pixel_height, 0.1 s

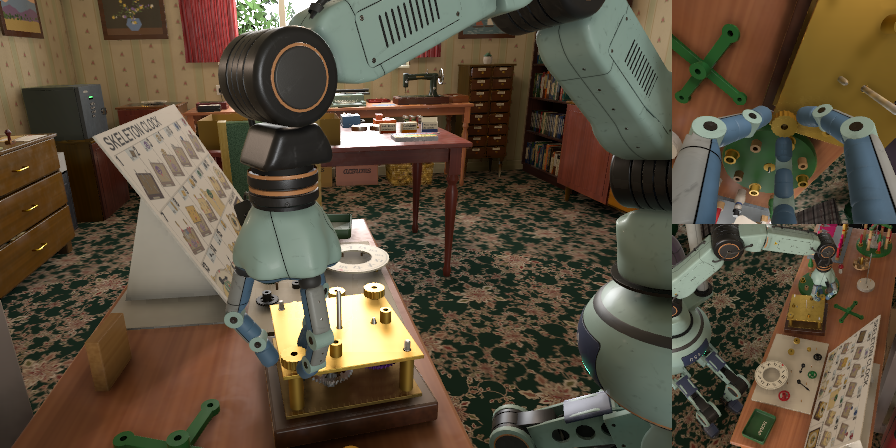R -47 265 391, 0 100 -1, 100 0 6, 29, tips 0 -22 147, 19 11 146, -20 11 147. Base. Camera 360, -1 33 94, 100 2 0

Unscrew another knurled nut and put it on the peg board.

R293349095500557499503t500498500i501500500m499500500 B500500500
